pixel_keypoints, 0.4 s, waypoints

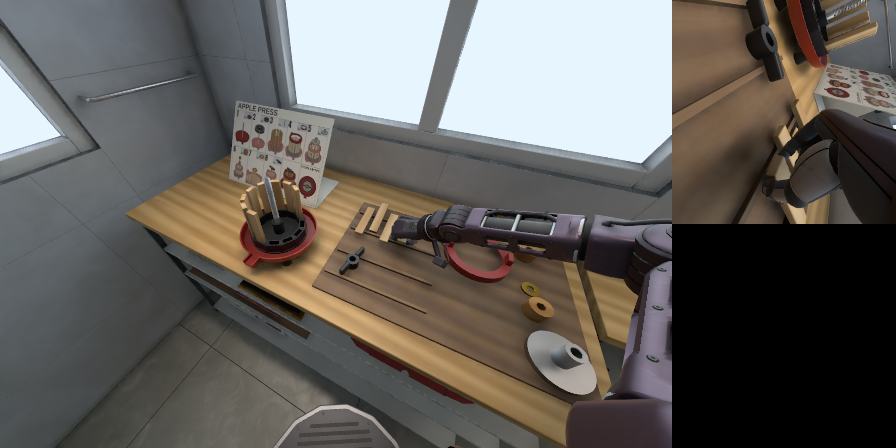R 188 48 646, 17 36 92, -92 -28 28, 13, tips 13 21 105, 13 56 106, 5 37 60, -8 34 53, -18 33 48. Base. Camera 528, 0 -71 -70

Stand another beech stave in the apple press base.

R590400389585444411576441406t501504499i501495499m500500500r500500500l500500500 B500500500
